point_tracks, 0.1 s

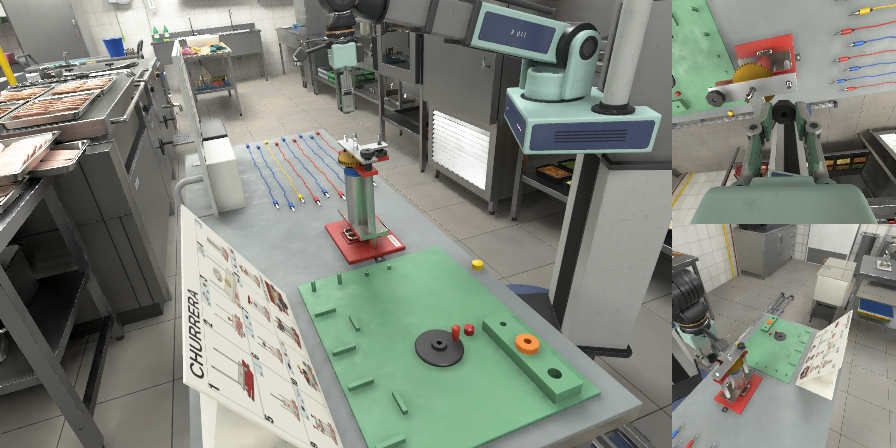R 24 -283 969, 10 87 49, -18 -46 87, 29. Base. Camera 568, -9 -87 -49
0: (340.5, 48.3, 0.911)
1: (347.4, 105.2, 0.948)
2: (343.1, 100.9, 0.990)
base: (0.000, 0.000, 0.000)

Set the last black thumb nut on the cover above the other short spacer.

0: (338.4, 58.7, 0.928)
1: (343.6, 112.8, 0.978)
2: (341.9, 110.8, 0.996)
